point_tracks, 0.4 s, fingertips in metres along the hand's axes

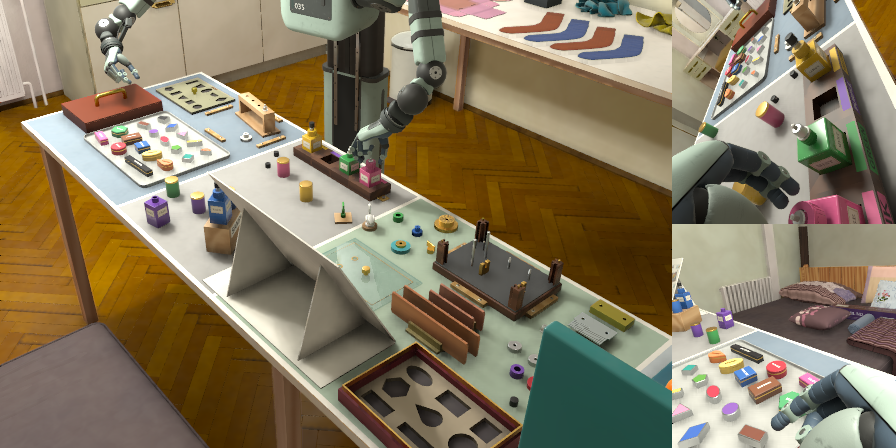R -601 -429 2124, 74 67 5, -42 52 -75, 14, tips 12 21 104, 13 58 106, 5 37 62, -9 34 55. L 86 -160 1769, 0 83 56, 95 16 -25, 35, tips 13 -15 104, 20 -63 105, 5 -63 105, -8 -34 55. Base. Camera 942, 0 -83 -56
0: (100.1, 49.7, 2.117)
1: (134.7, 75.3, 2.136)
2: (127.4, 79.5, 2.111)
3 thumb: (0.012, 0.021, 0.104)
4 index: (0.013, 0.058, 0.106)
5 middle: (0.005, 0.037, 0.062)
6 ring: (-0.009, 0.034, 0.055)
10: (371.2, 113.2, 1.702)
11: (380.9, 159.5, 1.762)
12: (359.2, 156.3, 1.776)
13 thumb: (0.013, -0.015, 0.104)
14 index: (0.020, -0.063, 0.105)
15 middle: (0.005, -0.063, 0.105)
16 ring: (-0.008, -0.034, 0.055)
base: (0.000, 0.000, 0.000)

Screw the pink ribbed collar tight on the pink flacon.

0: (100.1, 49.7, 2.117)
1: (134.6, 75.3, 2.136)
2: (127.4, 79.5, 2.111)
4 index: (0.012, 0.058, 0.105)
10: (371.7, 113.0, 1.703)
11: (379.6, 155.2, 1.780)
12: (360.5, 160.4, 1.758)
14 index: (0.020, -0.063, 0.106)
15 middle: (0.006, -0.063, 0.105)
